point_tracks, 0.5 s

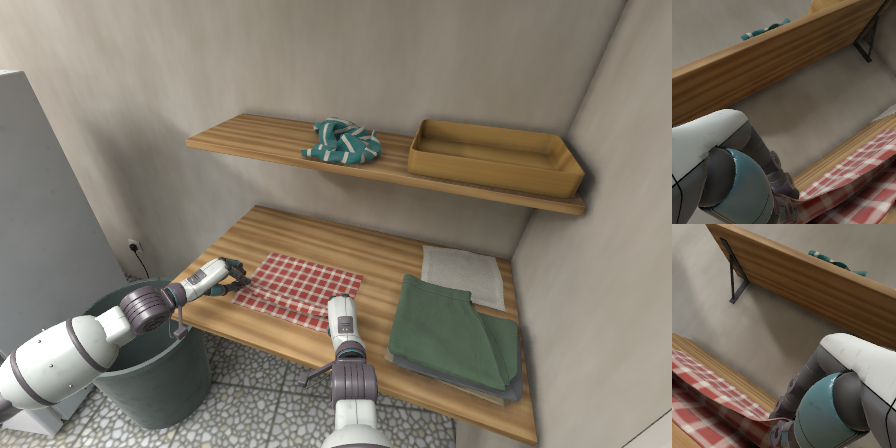R 5 233 843, -4 16 99, 1 -99 16, 0, tips 22 47 154, 30 63 155, 6 60 155. L -271 166 917, 45 27 85, -47 88 -2, 0, tips 21 -47 154, 31 -63 155, 6 -61 154. Base. Camera 1504, 2 -82 -57
0: (338.8, 316.3, 0.725)
1: (336.7, 314.5, 0.841)
2: (336.7, 306.7, 0.845)
3: (0.022, 0.047, 0.154)
4: (0.030, 0.063, 0.155)
5: (0.006, 0.060, 0.155)
10: (208.4, 274.9, 0.815)
11: (239.6, 283.2, 0.917)
12: (243.0, 277.1, 0.917)
13: (0.021, -0.047, 0.154)
14: (0.031, -0.063, 0.155)
15: (0.006, -0.061, 0.154)
base: (0.000, 0.000, 0.000)

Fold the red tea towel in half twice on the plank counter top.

0: (338.2, 317.7, 0.724)
1: (336.2, 315.5, 0.841)
2: (336.2, 307.8, 0.844)
3: (0.023, 0.065, 0.148)
4: (0.029, 0.051, 0.151)
5: (0.006, 0.055, 0.152)
10: (208.3, 276.6, 0.815)
11: (239.7, 284.6, 0.917)
12: (242.9, 278.5, 0.917)
13: (0.023, -0.066, 0.148)
14: (0.029, -0.051, 0.151)
15: (0.006, -0.058, 0.152)
